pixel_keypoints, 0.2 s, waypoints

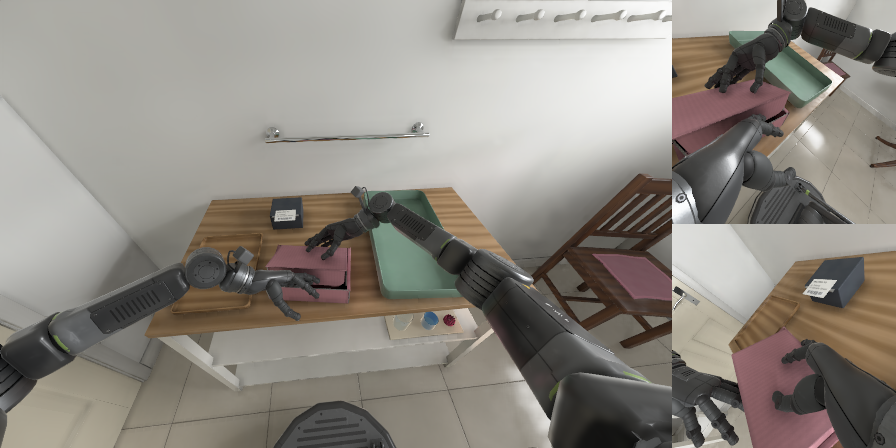R -41 87 647, -52 81 -27, -66 -17 73, 76, tips 15 33 124, 24 98 126, 4 150 106, -17 142 100, -39 125 83. L -84 200 518, 57 82 3, -48 36 -80, 81, tips 15 -33 124, 21 -106 124, 4 -151 103, -17 -145 98, -38 -123 85. Base. Head -5 42. Camera 633, 0 -73 -69

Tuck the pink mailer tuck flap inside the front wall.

R506493499496551493474537503t500500500i500501500m500500500r499500499l500500499 L434564501450649508474608497t500500500i500499500m511501502r496508508l500500500 B500500500 E499499
